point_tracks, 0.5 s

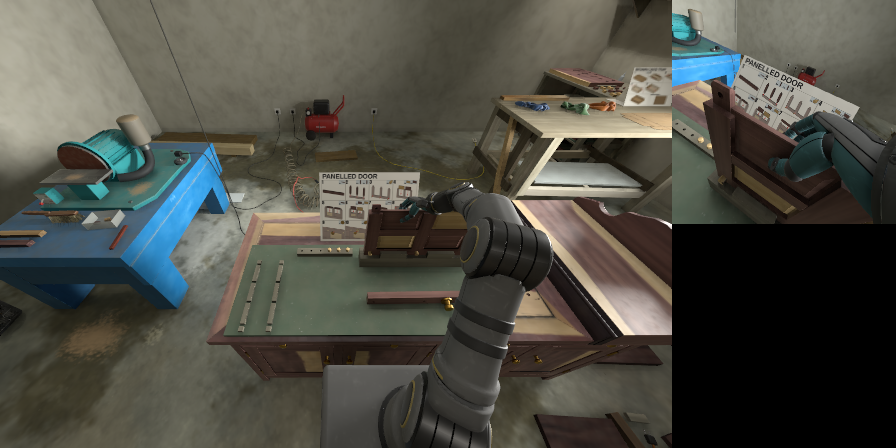R 221 -21 788, -45 67 59, -8 -69 72, 11, tips 13 29 104, 19 53 103, 3 52 102. Base. Head 0 45. Camera 806, 0 -71 -71
0: (425.2, 190.1, 0.717)
1: (402.1, 220.0, 0.777)
2: (399.5, 213.8, 0.799)
3: (0.013, 0.029, 0.104)
4: (0.019, 0.053, 0.103)
5: (0.003, 0.052, 0.102)
base: (0.000, 0.000, 0.000)
head: (0.001, 0.786)

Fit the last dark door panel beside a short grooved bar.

0: (425.2, 190.1, 0.716)
1: (403.0, 222.1, 0.769)
2: (398.8, 211.9, 0.805)
3: (0.013, 0.017, 0.104)
4: (0.019, 0.064, 0.105)
5: (0.003, 0.063, 0.103)
